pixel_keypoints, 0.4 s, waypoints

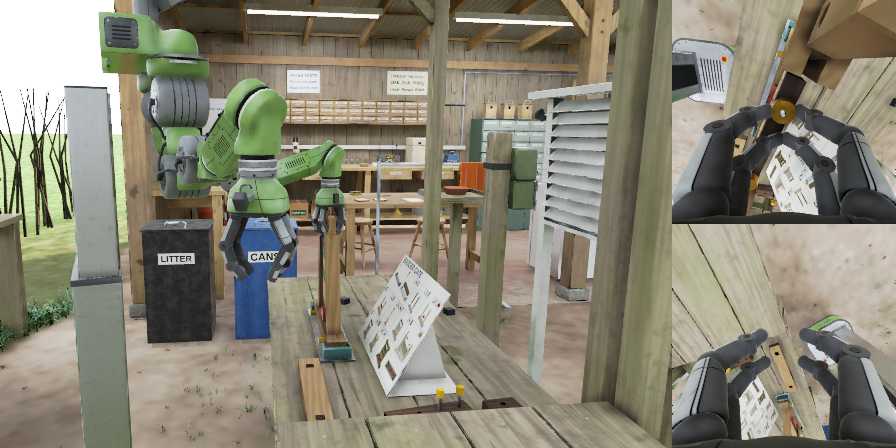R -122 74 864, 0 98 19, -99 -3 16, 34, tips 19 -25 147, 18 25 147, -18 24 146, -18 -25 147. L -20 30 1744, -1 98 17, 88 -7 46, 20, tips 20 17 146, 18 -19 146, -18 -5 145, -18 3 146. Base. Camera 1364, 1 -98 -18

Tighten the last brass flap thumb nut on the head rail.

R422457500441568500406565500i500500500m500500500r500501500 L493458500496512498489512502t499468481i500545470m500542465r500457463 B500500500
